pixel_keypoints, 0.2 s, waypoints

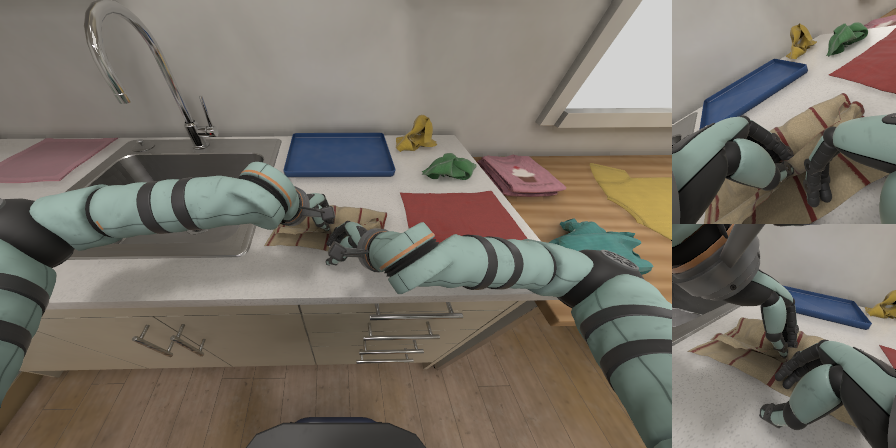R -9 55 449, -57 51 64, 10 -73 67, 30, tips 13 18 105, 18 61 106, 3 61 105. L -17 8 479, 35 66 66, -10 73 -68, 0, tips 10 -41 101, 19 -43 104, 4 -47 106. Base. Head 0 35. Camera 1294, 0 -68 -73

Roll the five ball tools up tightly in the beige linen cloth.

R535494506493558500496525509t500500500i500499500m499502501 L466442498490512498491502498t506478488i497517491m500512494 B500500500
